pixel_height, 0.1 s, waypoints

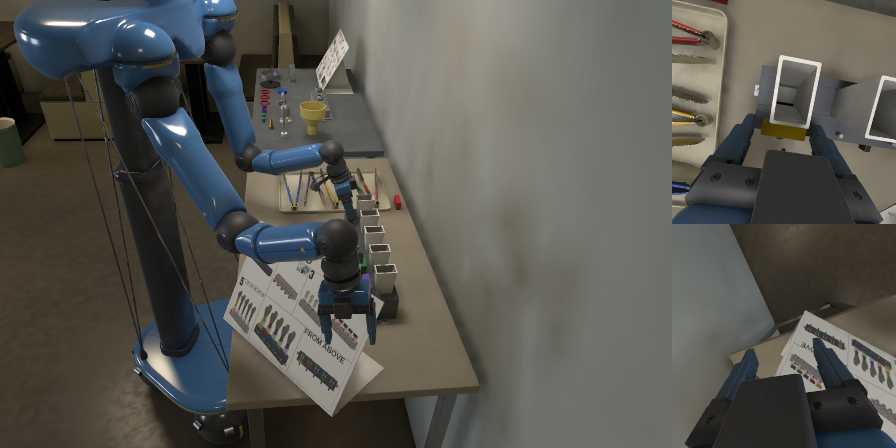R 58 736 643, 16 98 -15, -98 18 12, 79. L 81 885 1327, 30 95 3, 10 0 -100, 79. Base. Camera 992, 2 58 81, 100 -4 0

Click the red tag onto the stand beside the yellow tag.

R349335256 L349208106499499500501 B500500500
